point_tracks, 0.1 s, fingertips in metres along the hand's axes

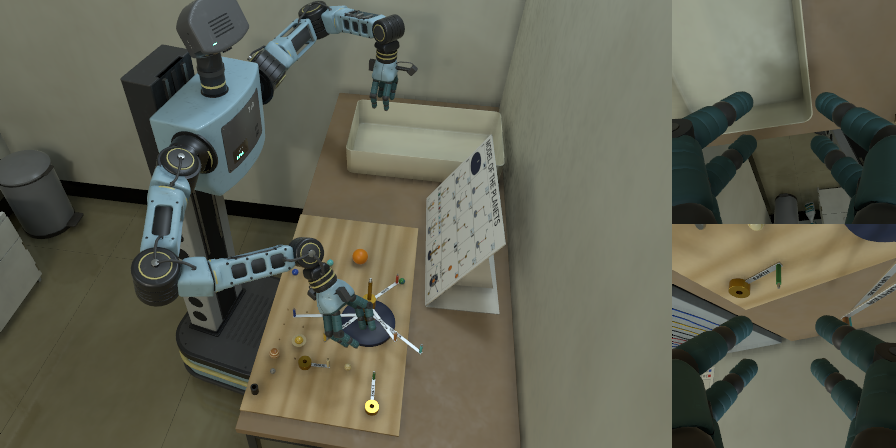R 49 244 1218, 52 83 21, 66 -54 52, 43, tips 19 -29 131, 19 30 131, -19 29 131, -19 -29 131. L 142 -373 1637, 0 70 71, -34 67 -66, 43, tips 19 30 131, 19 -29 131, -19 -29 131, -19 29 131. Base. Camera 1175, 0 -70 -71
0: (328.7, 289.1, 1.193)
1: (347.6, 341.6, 1.202)
2: (365.7, 323.2, 1.235)
3 thumb: (0.019, -0.029, 0.131)
4 index: (0.019, 0.030, 0.131)
5 middle: (-0.019, 0.029, 0.131)
6 ring: (-0.019, -0.029, 0.131)
10: (385.0, 62.3, 1.551)
11: (379.4, 104.3, 1.616)
12: (385.3, 93.4, 1.658)
13 thumb: (0.019, 0.030, 0.131)
14 index: (0.019, -0.029, 0.131)
15 middle: (-0.019, -0.029, 0.131)
16 ring: (-0.019, 0.029, 0.131)
base: (0.000, 0.000, 0.000)

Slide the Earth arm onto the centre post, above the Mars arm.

0: (350.9, 312.6, 1.185)
1: (357.6, 368.9, 1.189)
2: (381.7, 355.5, 1.212)
10: (385.0, 62.2, 1.552)
11: (379.4, 104.3, 1.616)
12: (385.3, 93.4, 1.658)
14 index: (0.019, -0.029, 0.132)
15 middle: (-0.019, -0.029, 0.132)
16 ring: (-0.019, 0.029, 0.132)
